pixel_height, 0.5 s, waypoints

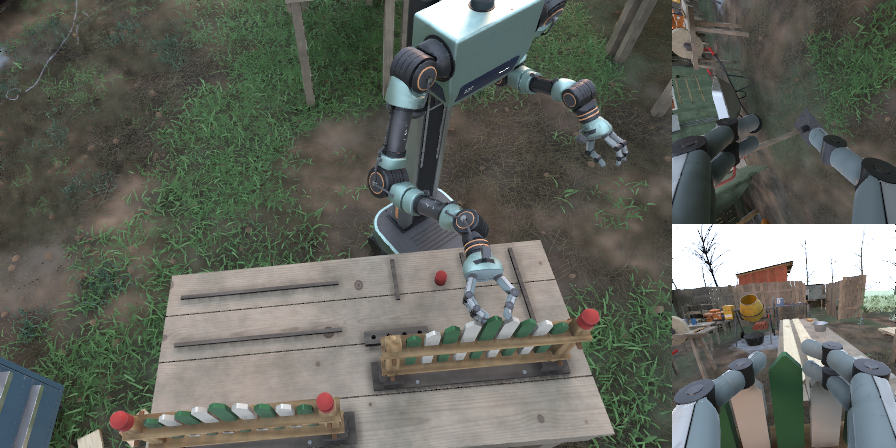R 277 951 392, 5 -1 -100, -100 2 -5, 34, tips 0 -26 145, 12 24 146, -12 26 146. L 777 1116 954, 46 64 -62, -36 77 52, 48, tips 0 33 145, 12 -32 146, -12 -32 146. Base. Camera 1323, -6 82 56, 100 8 0

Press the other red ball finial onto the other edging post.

R492307374500500500503t500498500i500502500m500500500 L610160208500500500499t500500500i500499500m500500500 B500500500
